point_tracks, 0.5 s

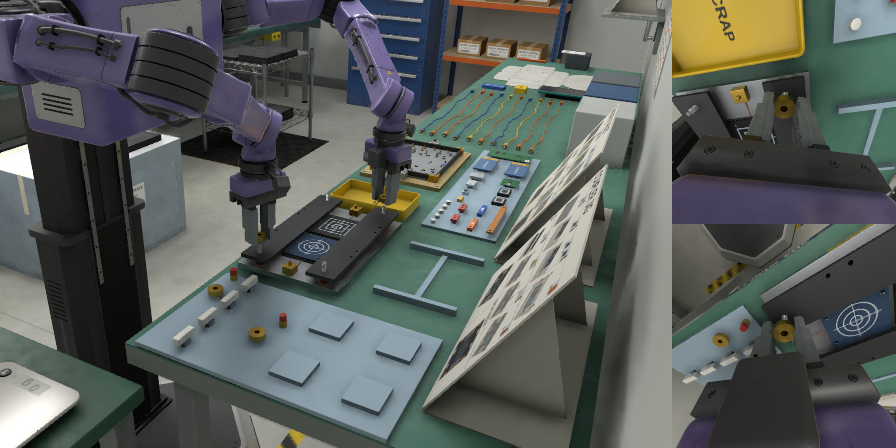R -144 20 1144, -4 90 43, 72 -28 64, 27. L 106 -61 1330, -4 90 44, 70 34 -63, 27. Base. Camera 597, 4 -90 -44
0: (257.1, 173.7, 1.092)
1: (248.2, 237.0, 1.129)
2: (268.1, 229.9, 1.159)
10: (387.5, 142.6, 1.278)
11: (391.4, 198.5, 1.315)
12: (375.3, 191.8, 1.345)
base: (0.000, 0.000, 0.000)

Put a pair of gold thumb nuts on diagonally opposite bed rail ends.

0: (257.1, 175.6, 1.096)
1: (251.3, 237.6, 1.137)
2: (265.2, 232.6, 1.158)
10: (388.2, 144.8, 1.278)
11: (389.5, 199.5, 1.320)
12: (378.3, 194.9, 1.341)
